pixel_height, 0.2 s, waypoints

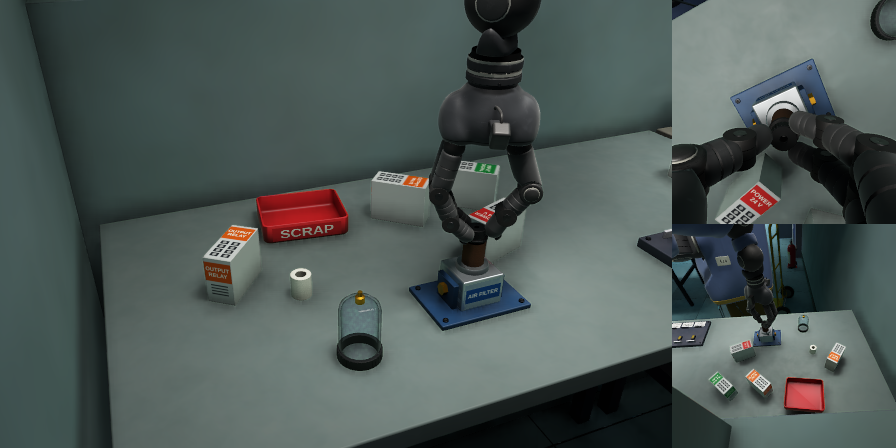R 170 363 657, 0 100 0, -99 0 14, 14, tips 0 -22 176, 15 14 178, -15 15 178. Camera 482, -1 48 88, 100 1 0

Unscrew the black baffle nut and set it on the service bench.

R476221119500457500486t500512495i500490496m500489496
